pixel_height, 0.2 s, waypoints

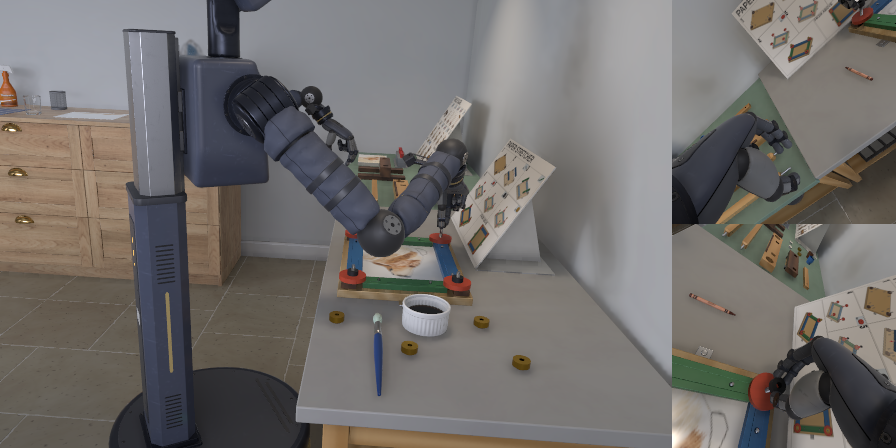R 296 416 1350, 0 100 0, 31 0 95, 16, tips 15 29 125, 24 60 126, 6 59 125, -10 43 56, -22 42 51. L 28 349 1750, 0 100 0, -99 0 15, 34, tips 15 -22 124, 24 -71 125, 7 -71 125, -10 -40 66, -22 -39 60. Base. Camera 501, 1 31 95, 100 -4 0

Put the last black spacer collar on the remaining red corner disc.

R442220085500500500485t501509497i499493498m500496498r500500500l501499501 L339160151500500500501t500500500i500500499m500500500r500500500l500500500 B500500500
